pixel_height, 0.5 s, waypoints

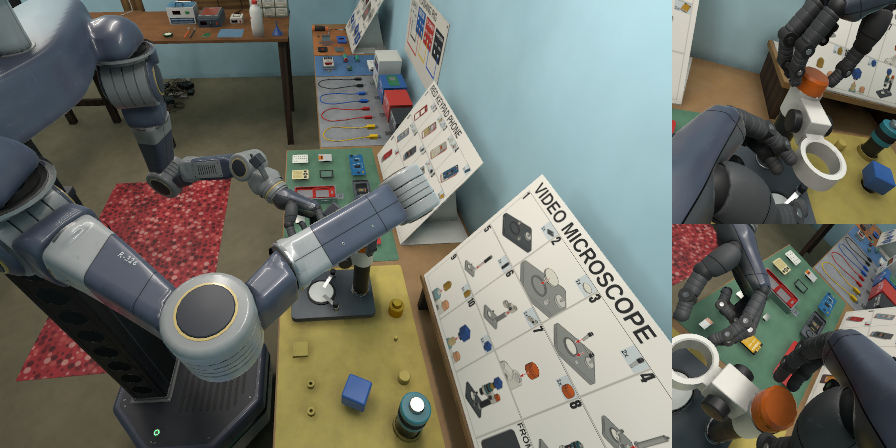R 61 542 497, 0 100 0, -24 0 97, 47, tips 15 16 124, 24 78 126, 6 77 125, -10 40 66, -21 39 60. L -55 597 532, 15 50 -85, -99 0 -17, 30, tips 15 -24 124, 24 -70 126, 6 -69 125, -10 -40 66, -22 -39 60. Base. Camera 739, 0 71 71, 100 -1 0

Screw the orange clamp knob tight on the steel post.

R364238198500425500501t500501500i500500500m500500500r500500500l500500499 L308243141500500500501t500500500m500500500r500500500l500500500
